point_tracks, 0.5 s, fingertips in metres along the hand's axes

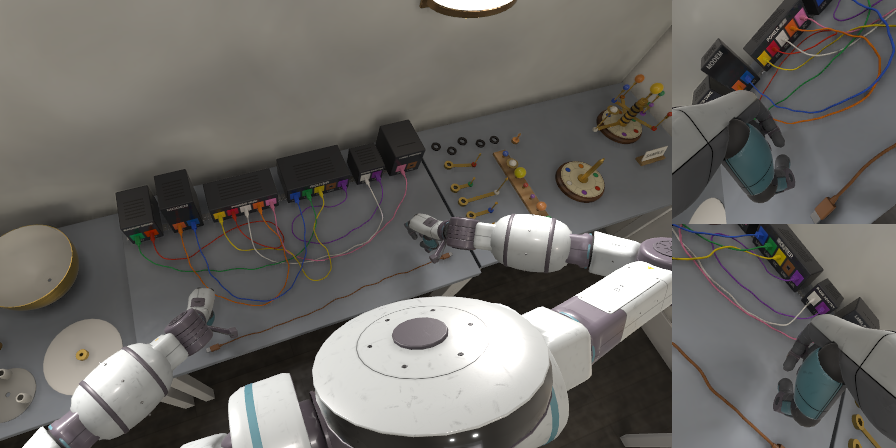R 276 58 1366, 6 45 89, -60 -70 40, 5, tips 24 40 133, 26 77 136, 9 54 93. L -375 270 1201, -17 54 83, 16 84 -52, 5, tips 24 -40 133, 26 -76 135, 9 -54 93. Base. Camera 1269, 7 -47 -88
0: (422.8, 224.0, 1.260)
1: (420.8, 243.1, 1.361)
2: (415.8, 237.8, 1.371)
3 thumb: (0.024, 0.040, 0.133)
4 index: (0.026, 0.077, 0.136)
5 middle: (0.009, 0.054, 0.093)
10: (202.4, 300.2, 1.102)
11: (206.2, 320.1, 1.195)
12: (206.3, 311.8, 1.208)
13 thumb: (0.024, -0.040, 0.133)
14 index: (0.026, -0.076, 0.135)
15 middle: (0.009, -0.054, 0.093)
base: (0.000, 0.000, 0.000)

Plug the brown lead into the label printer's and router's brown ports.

0: (452.4, 232.8, 1.269)
1: (447.4, 252.8, 1.367)
2: (443.7, 246.6, 1.379)
4 index: (0.026, 0.077, 0.135)
10: (205.9, 326.2, 1.086)
11: (212.1, 345.0, 1.178)
12: (209.5, 337.1, 1.190)
